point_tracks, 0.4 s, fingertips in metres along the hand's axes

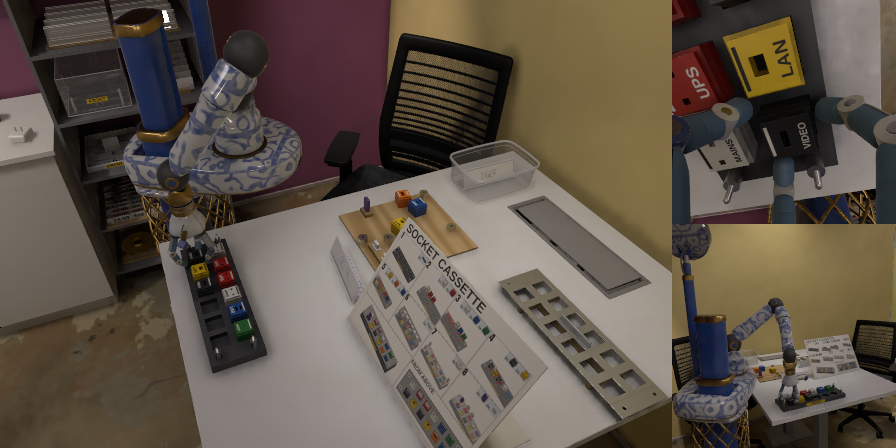R -364 82 1335, 4 77 63, -92 -22 33, 54, tips 0 -35 147, 31 17 146, -30 17 147. Base. Camera 962, -2 -77 -64
0: (185.3, 218.5, 1.259)
1: (207.7, 257.6, 1.323)
2: (184.2, 250.9, 1.348)
3 thumb: (0.000, -0.035, 0.147)
4 index: (0.031, 0.017, 0.146)
5 middle: (-0.030, 0.017, 0.147)
base: (0.000, 0.000, 0.000)

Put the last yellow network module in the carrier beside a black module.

0: (197.3, 203.2, 1.235)
1: (220.6, 242.4, 1.303)
2: (194.3, 238.6, 1.319)
5 middle: (-0.031, 0.017, 0.146)
